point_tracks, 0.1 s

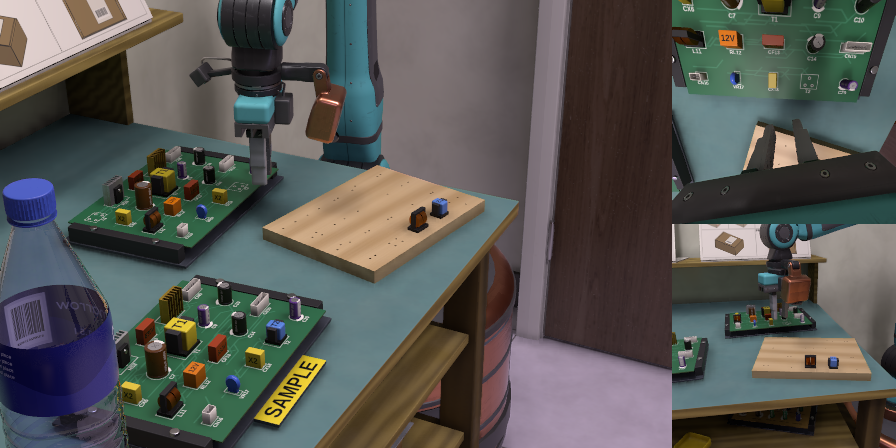R -104 -74 1566, 1 89 46, 13 -46 88, 25. Camera 1582, -2 -89 -46
0: (257.4, 89.1, 1.510)
1: (257.7, 176.7, 1.546)
2: (263.6, 163.4, 1.585)

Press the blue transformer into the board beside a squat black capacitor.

0: (299.4, 87.3, 1.503)
1: (302.2, 175.5, 1.538)
2: (300.4, 162.2, 1.578)
